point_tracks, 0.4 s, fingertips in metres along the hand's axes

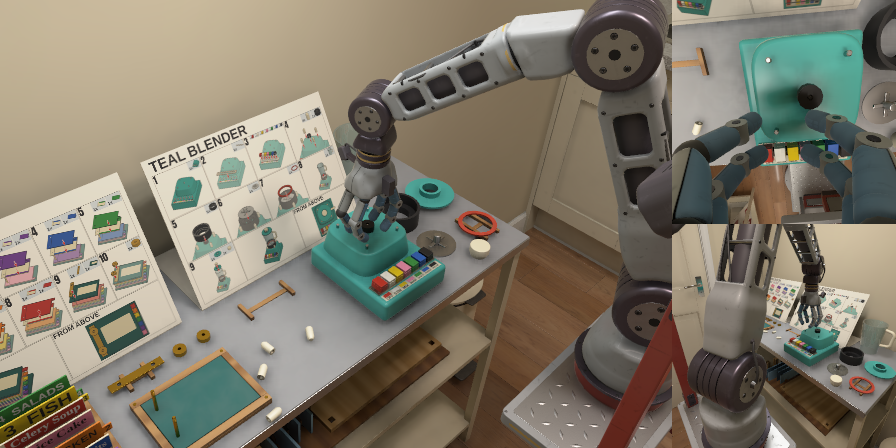R 60 2 1228, -3 76 65, 78 -39 49, 39, tips 18 -28 147, 18 28 147, -18 24 146, -18 -24 146. Base. Camera 924, 2 -77 -63
0: (371.0, 172.5, 1.151)
1: (355.1, 230.4, 1.214)
2: (378.7, 218.1, 1.243)
3 thumb: (0.018, -0.028, 0.147)
4 index: (0.018, 0.028, 0.147)
5 middle: (-0.018, 0.024, 0.146)
6 ring: (-0.018, -0.024, 0.146)
base: (0.000, 0.000, 0.000)

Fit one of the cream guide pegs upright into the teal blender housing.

0: (346.7, 208.1, 1.086)
1: (333.7, 268.8, 1.146)
2: (357.9, 254.3, 1.176)
3 thumb: (0.018, -0.027, 0.147)
5 middle: (-0.018, 0.026, 0.146)
6 ring: (-0.018, -0.026, 0.146)
